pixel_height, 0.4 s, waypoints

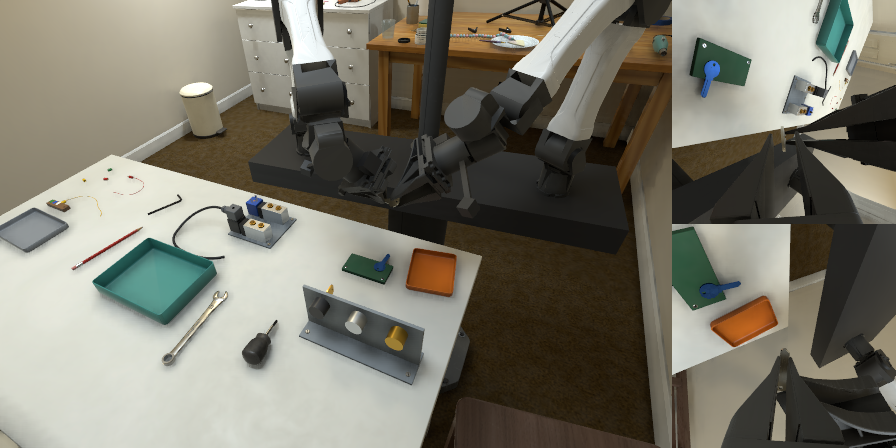R 56 433 594, 69 72 3, 48 -49 73, 7. L 89 423 572, -80 57 20, -60 -79 -14, 21. Camera 587, -4 64 77, 100 7 0

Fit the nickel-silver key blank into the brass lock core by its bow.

R379197155500500500493 L398198164500500500494
